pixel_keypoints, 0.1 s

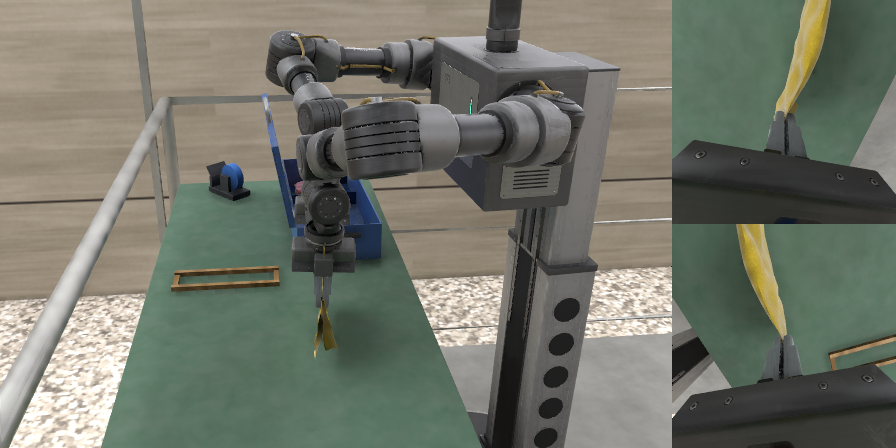R -30 63 1414, -3 94 34, -100 -2 -3, 2. L -26 140 1247, -4 88 47, 100 2 4, 2. Base. Camera 786, 0 -91 -41

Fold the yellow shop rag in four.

R487460501492541501478541500 L489524500491608500482608501 B500500500
